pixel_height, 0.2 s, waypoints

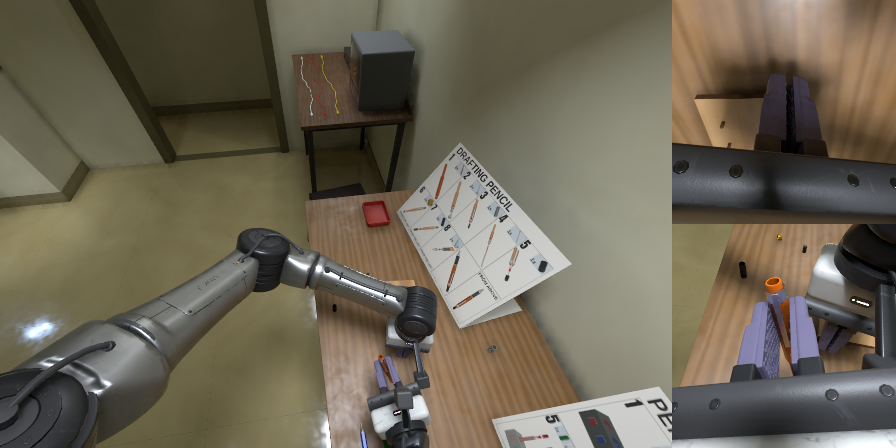R 98 615 129, -18 25 95, 93 -26 25, 12. L 158 712 193, -2 99 -13, -99 0 14, 3. Base. Camera 752, 0 78 63, 100 0 0

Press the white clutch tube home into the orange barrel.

R385367136500500500488 L403344063500501500497 B500500500
